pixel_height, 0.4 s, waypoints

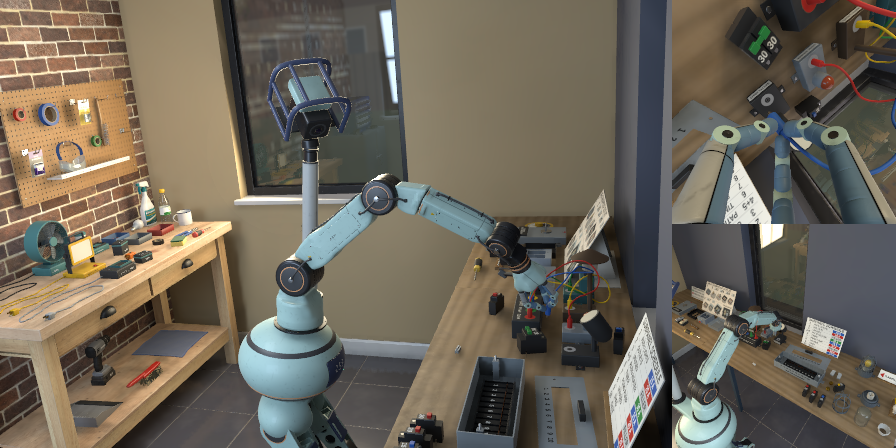R 522 729 1657, 51 84 17, 84 -53 10, 8, tips 0 -17 147, 9 3 143, -9 3 144. Base. Camera 908, -3 26 97, 100 10 0

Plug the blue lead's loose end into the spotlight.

R566326103494503488492t500501500i490499494m510499495 B500500500
